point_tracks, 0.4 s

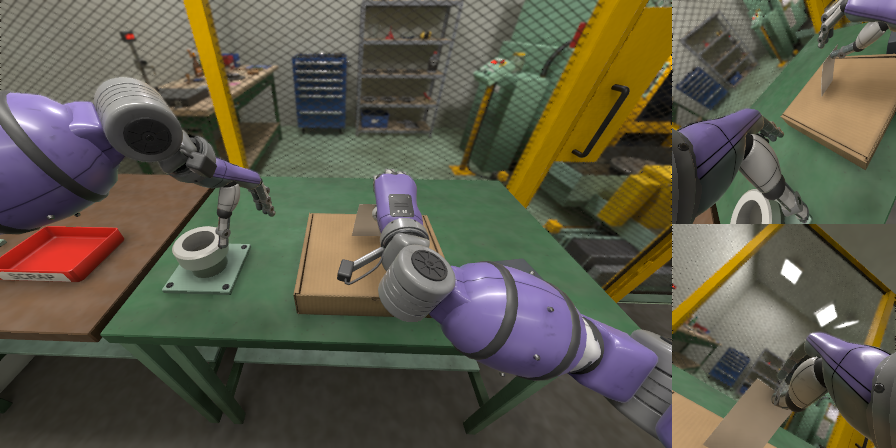R 85 -48 480, 3 -7 100, 2 -100 -7, 20, tips 15 29 125, 21 64 126, 4 65 126, -12 65 122. L -160 0 456, -2 83 56, -45 49 -75, 96, tips 15 12 123, 21 -104 125, 4 -107 125, -12 -107 122. Base. Head 0 39. Camera 460, 0 -78 -63
0: (391.2, 195.4, 0.361)
1: (378.5, 208.5, 0.482)
2: (379.3, 187.5, 0.479)
3: (0.015, 0.029, 0.125)
4: (0.021, 0.064, 0.126)
5: (0.004, 0.065, 0.126)
6: (-0.012, 0.065, 0.122)
10: (234.3, 159.6, 0.389)
11: (222.6, 240.4, 0.413)
12: (268.2, 209.0, 0.499)
13: (0.015, 0.012, 0.123)
14: (0.021, -0.104, 0.125)
15: (0.004, -0.107, 0.125)
16: (-0.012, -0.107, 0.122)
base: (0.000, 0.000, 0.000)
head: (-0.001, 0.681)

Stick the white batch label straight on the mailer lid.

0: (391.2, 195.4, 0.361)
1: (378.5, 208.4, 0.482)
2: (379.2, 187.7, 0.479)
3: (0.015, 0.029, 0.124)
4: (0.021, 0.065, 0.126)
6: (-0.012, 0.064, 0.121)
10: (234.5, 159.6, 0.389)
11: (222.8, 240.4, 0.413)
12: (268.4, 209.0, 0.499)
14: (0.021, -0.106, 0.124)
15: (0.004, -0.107, 0.126)
